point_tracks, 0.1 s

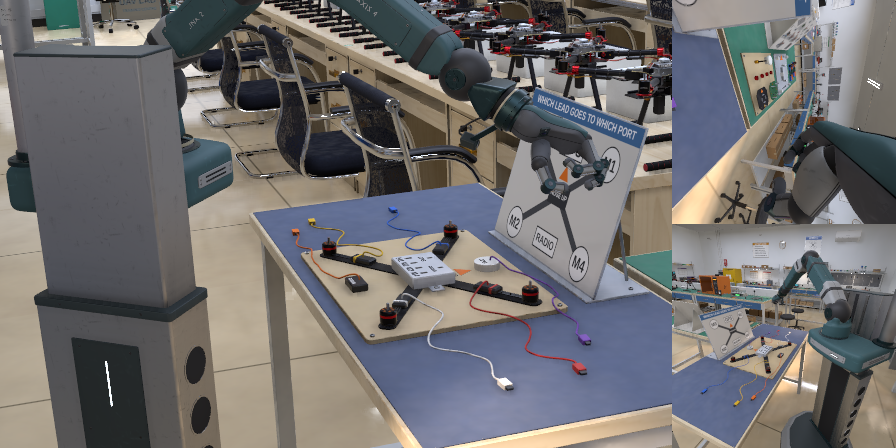R 340 -43 1522, 22 88 -42, 97 -15 19, 13, tips 17 27 106, 18 66 108, 6 43 74. Base. Camera 705, -6 -95 -30
0: (552.4, 119.6, 1.572)
1: (567.6, 193.5, 1.518)
2: (589.5, 190.1, 1.525)
3: (0.017, 0.027, 0.106)
4: (0.018, 0.066, 0.108)
5: (0.006, 0.043, 0.074)
base: (0.000, 0.000, 0.000)

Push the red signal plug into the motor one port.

0: (552.6, 133.9, 1.579)
1: (567.5, 208.0, 1.525)
2: (589.4, 204.6, 1.531)
4: (0.018, 0.066, 0.107)
5: (0.006, 0.044, 0.075)
